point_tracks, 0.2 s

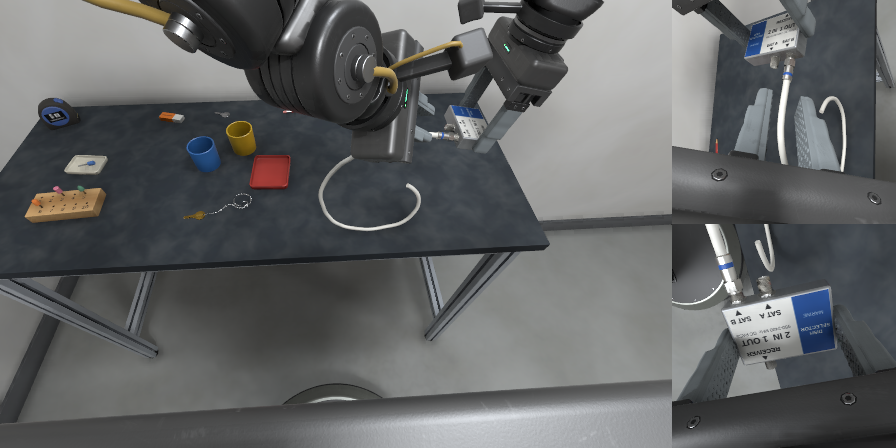R 201 -144 463, -22 57 80, -5 -82 57, 74. L 105 -123 388, 58 -5 81, -8 99 12, 20. Camera 1344, 0 -57 -82
0: (531.6, 39.2, 0.367)
1: (483.6, 145.8, 0.436)
2: (464.1, 104.1, 0.490)
10: (374.0, 95.3, 0.290)
11: (419.2, 139.2, 0.390)
12: (423.0, 105.0, 0.385)

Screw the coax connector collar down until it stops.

0: (531.3, 38.7, 0.367)
1: (482.2, 143.1, 0.438)
2: (464.7, 105.7, 0.486)
10: (319.7, 67.5, 0.265)
11: (382.8, 129.5, 0.364)
12: (385.5, 93.9, 0.363)
